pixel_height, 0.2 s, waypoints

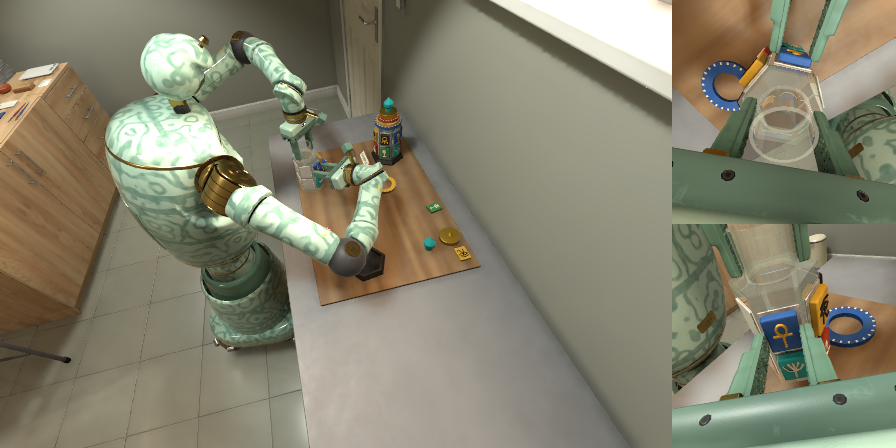R -124 677 773, -79 27 54, 56 0 83, 31. L -172 619 806, 0 100 1, -57 0 -82, 52. Base. Camera 787, -8 78 62, 99 11 0

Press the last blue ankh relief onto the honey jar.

R318169109500500501510 L303151163501501501490 B500500500
